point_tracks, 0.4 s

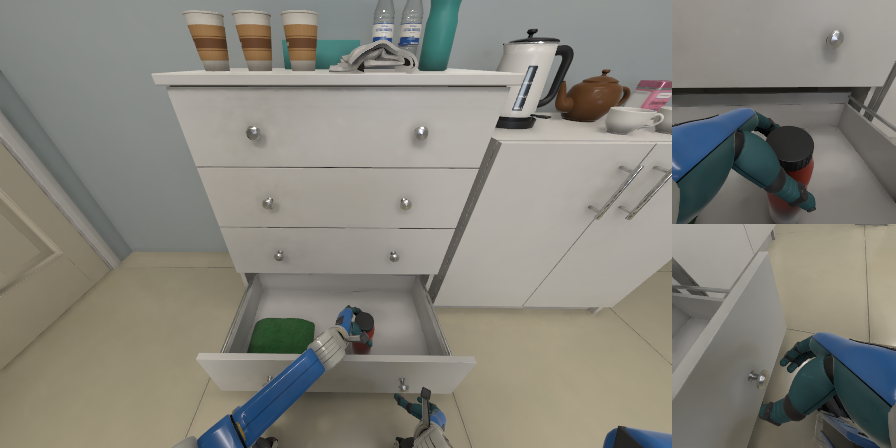R 202 481 609, -37 16 91, 87 41 28, 63, tips 15 8 125, 21 86 125, 4 86 125. L 89 336 732, 65 51 57, 24 58 -78, 93, tips 15 7 125, 21 -100 126, 4 -101 125. Base. Head 0 36. Camera 868, 0 -81 -59
0: (445.6, 430.4, 0.499)
1: (397.1, 397.0, 0.597)
2: (420.8, 402.7, 0.621)
3: (0.015, 0.008, 0.125)
4: (0.021, 0.086, 0.125)
5: (0.004, 0.086, 0.125)
10: (338.7, 315.6, 0.664)
11: (368.2, 342.8, 0.688)
12: (356.8, 310.5, 0.776)
13: (0.015, 0.007, 0.125)
14: (0.021, -0.100, 0.126)
15: (0.004, -0.101, 0.125)
base: (0.000, 0.000, 0.000)
head: (0.002, 0.628)

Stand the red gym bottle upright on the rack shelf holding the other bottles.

0: (445.6, 430.4, 0.499)
1: (397.1, 397.1, 0.597)
2: (420.8, 402.7, 0.621)
3: (0.015, 0.008, 0.124)
10: (339.6, 316.5, 0.668)
11: (368.6, 342.6, 0.694)
12: (357.6, 311.9, 0.778)
13: (0.015, 0.003, 0.124)
14: (0.021, -0.096, 0.125)
15: (0.004, -0.095, 0.125)
